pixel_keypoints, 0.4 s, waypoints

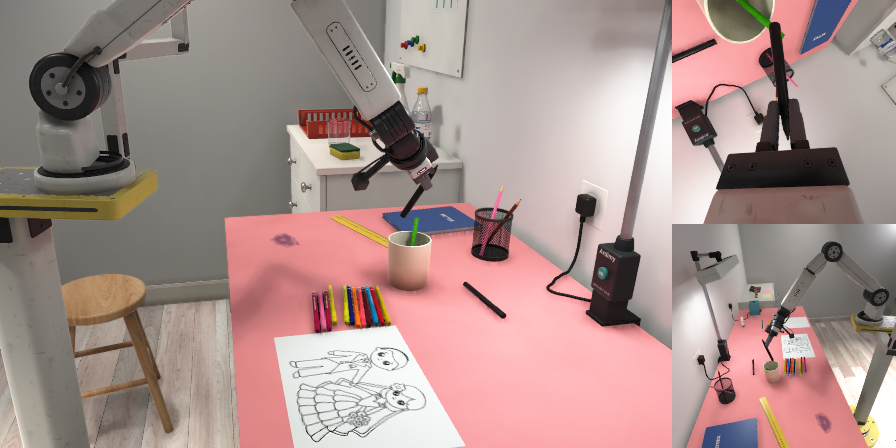R 161 -81 1038, 39 41 83, -44 -71 55, 11. Camera 502, 1 -94 -35

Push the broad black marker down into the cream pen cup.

R576385514593438520584432512
